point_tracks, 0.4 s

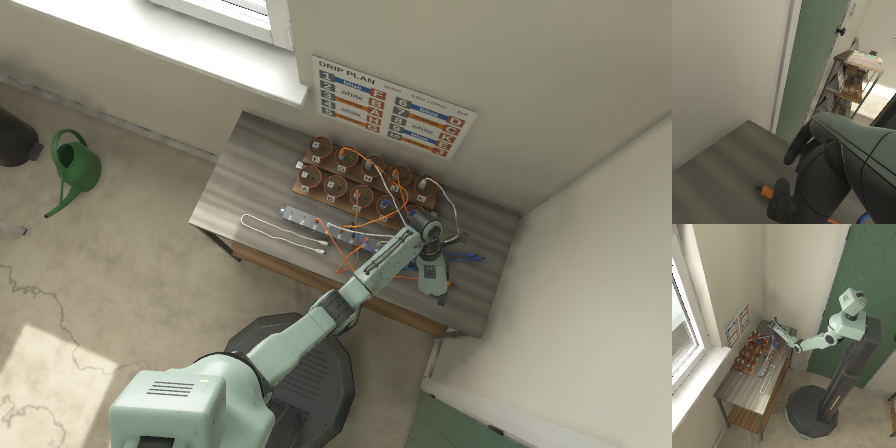R 332 186 1465, 39 26 88, -16 96 -21, 11, tips 22 34 128, 24 78 130, 8 52 89, -13 49 79. Base. Camera 1519, 0 -24 -97
0: (435.7, 277.7, 1.360)
1: (444.6, 279.0, 1.469)
2: (443.5, 289.2, 1.462)
3: (0.022, 0.034, 0.128)
4: (0.024, 0.078, 0.130)
5: (0.008, 0.052, 0.089)
6: (-0.013, 0.049, 0.079)
base: (0.000, 0.000, 0.000)

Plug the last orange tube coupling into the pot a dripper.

0: (433.2, 273.8, 1.372)
1: (441.6, 276.9, 1.481)
2: (440.0, 287.2, 1.474)
3: (0.022, 0.034, 0.129)
4: (0.024, 0.079, 0.130)
6: (-0.013, 0.049, 0.080)
